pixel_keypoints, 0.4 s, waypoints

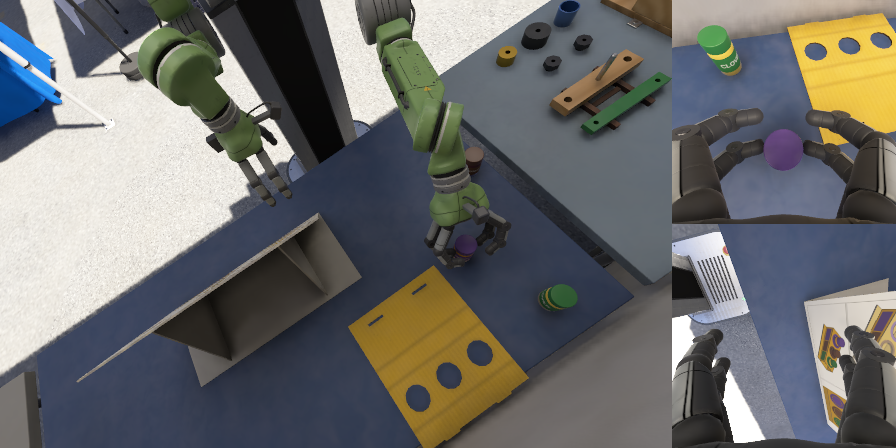R -134 -114 633, 33 39 86, 29 83 -48, 126, tips 18 -74 147, 18 74 147, -18 74 147, -18 -74 147. L 256 60 575, 39 84 39, -92 39 8, 40, tips 18 28 131, 18 -28 131, -18 -28 131, -18 28 131. Base. Camera 655, -23 -36 -90

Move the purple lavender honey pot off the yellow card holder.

R401361500 L620465499622553498645540499t500493500i500508500m500501500r500499500 B500500500
